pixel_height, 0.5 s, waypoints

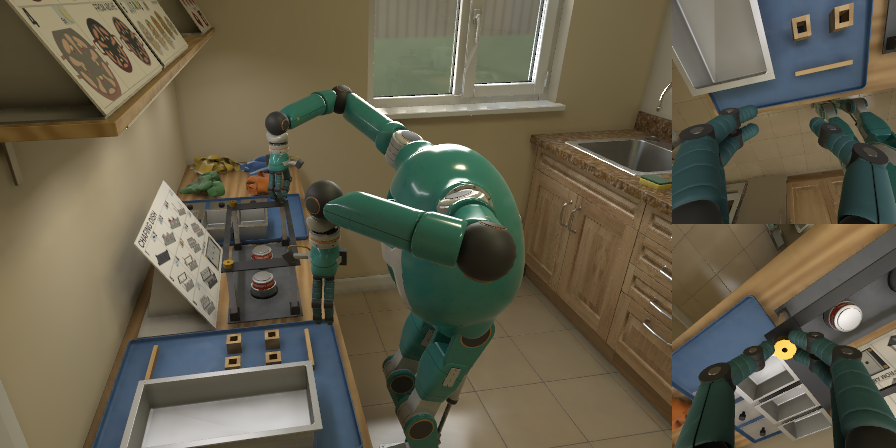R -181 587 1435, 0 100 -1, -37 -1 -93, 16, tips 0 -18 145, 12 13 146, -12 17 146. L -27 576 810, 0 100 -1, 10 1 100, 57, tips 0 38 145, 12 -37 147, -12 -37 147. Base. Camera 775, -1 43 90, 100 1 0

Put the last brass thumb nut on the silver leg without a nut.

R281195187500453500509t500496500i500504500m500506500 L325305199500500500501t500500500i500499500m500500500 B500500500
